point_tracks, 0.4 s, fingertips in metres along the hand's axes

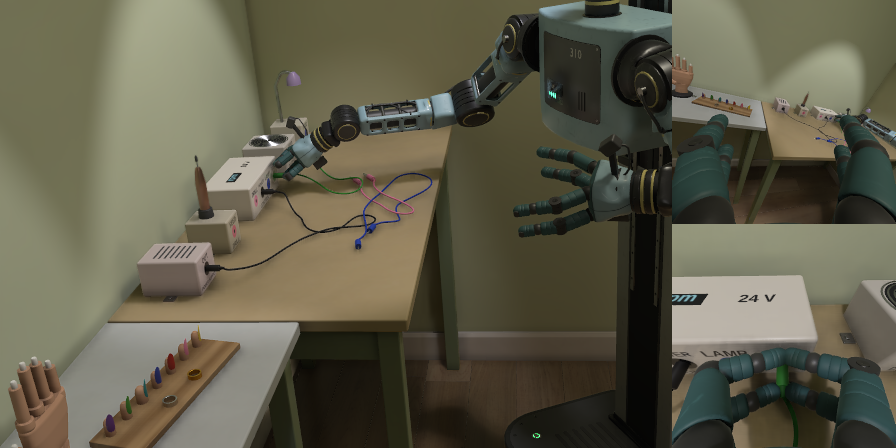R -147 -128 2162, -77 51 39, 20 -39 90, 0, tips 19 -4 110, 19 7 110, -19 8 108, -19 -11 107. L 286 -47 1241, -87 -3 50, 39 -66 65, 112, tips 19 66 131, 19 -66 131, -19 -66 131, -19 66 131. Base. Camera 1528, -11 -92 -38
0: (312.3, 145.1, 2.115)
1: (274.6, 172.8, 2.153)
2: (276.7, 170.0, 2.171)
3 thumb: (0.019, -0.004, 0.110)
4 index: (0.019, 0.007, 0.110)
5 middle: (-0.019, 0.008, 0.108)
6 ring: (-0.019, -0.011, 0.107)
10: (623.1, 190.5, 1.182)
11: (546.8, 161.5, 1.284)
12: (524.5, 220.2, 1.199)
13 thumb: (0.019, 0.066, 0.131)
14 index: (0.019, -0.066, 0.131)
15 middle: (-0.019, -0.066, 0.131)
16 ring: (-0.019, 0.066, 0.131)
base: (0.000, 0.000, 0.000)

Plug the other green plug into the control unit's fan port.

0: (312.5, 144.6, 2.115)
1: (274.7, 172.2, 2.153)
2: (276.9, 169.4, 2.171)
3 thumb: (0.019, 0.001, 0.106)
4 index: (0.019, -0.002, 0.105)
5 middle: (-0.019, 0.002, 0.105)
6 ring: (-0.019, -0.004, 0.104)
10: (620.1, 190.7, 1.183)
11: (544.1, 161.9, 1.285)
12: (521.8, 220.7, 1.200)
base: (0.001, 0.000, 0.001)
